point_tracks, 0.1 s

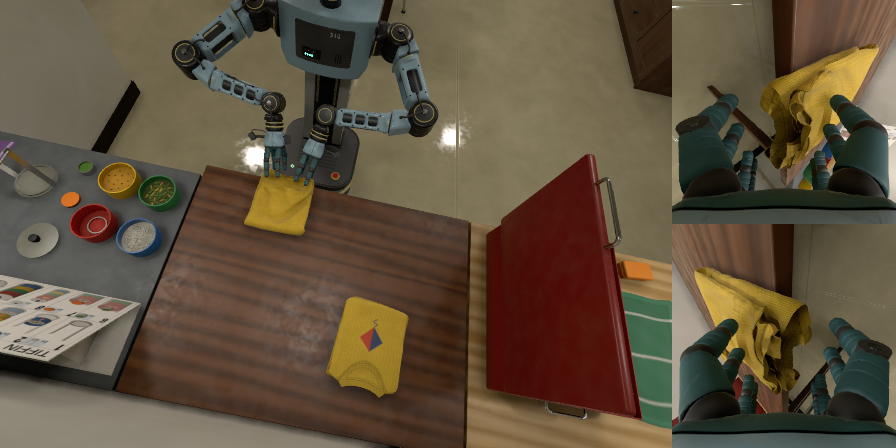R -210 -190 1125, -4 93 38, 6 -37 92, 94, tips 19 -55 131, 19 55 131, -19 55 131, -19 -55 131. L -112 -168 1128, -37 85 37, -6 37 -93, 95, tips 19 56 131, 19 -55 131, -19 -55 131, -19 55 131. Base. Camera 1783, 10 -38 -92
0: (273.9, 133.7, 1.080)
1: (271.1, 172.7, 1.072)
2: (278.8, 165.6, 1.178)
3: (0.019, -0.055, 0.131)
4: (0.019, 0.055, 0.131)
5: (-0.019, 0.055, 0.131)
6: (-0.019, -0.055, 0.131)
10: (315.0, 143.1, 1.084)
11: (300.4, 179.3, 1.074)
12: (305.5, 171.7, 1.181)
13: (0.019, 0.056, 0.131)
14: (0.019, -0.055, 0.131)
15: (-0.019, -0.055, 0.131)
16: (-0.019, 0.055, 0.131)
base: (0.000, 0.000, 0.000)

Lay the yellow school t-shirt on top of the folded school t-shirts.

0: (273.7, 135.7, 1.086)
1: (270.9, 174.4, 1.077)
2: (278.6, 167.3, 1.183)
3: (0.019, -0.056, 0.131)
5: (-0.019, 0.056, 0.131)
10: (314.6, 145.0, 1.089)
11: (300.1, 181.0, 1.079)
12: (305.2, 173.3, 1.186)
15: (-0.019, -0.056, 0.131)
16: (-0.019, 0.056, 0.131)
